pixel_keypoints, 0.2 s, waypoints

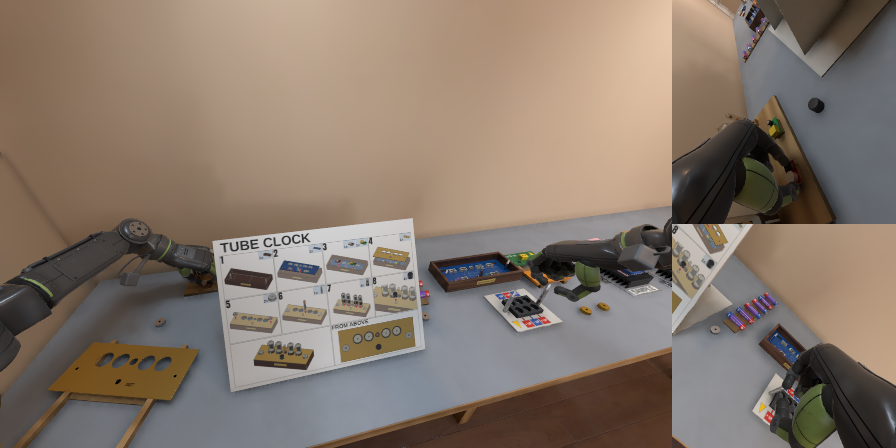R 424 130 481, 0 86 51, -36 -48 80, 4, tips 17 33 106, 18 61 108, 7 44 74, -10 40 66, -22 39 59. L -376 163 700, -7 70 72, -98 10 -19, 11, tips 15 -28 125, 15 -65 125, 6 -44 72, -10 -40 64, -22 -39 58. Base. Camera 1336, 0 -86 -52

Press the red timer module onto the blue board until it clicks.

R742522500719605495704589505t500500500i500500500m500500499r500499499l500500500 L355545500366584502374582499t501484495i502513496m500500497r500500497l501499497 B500500500
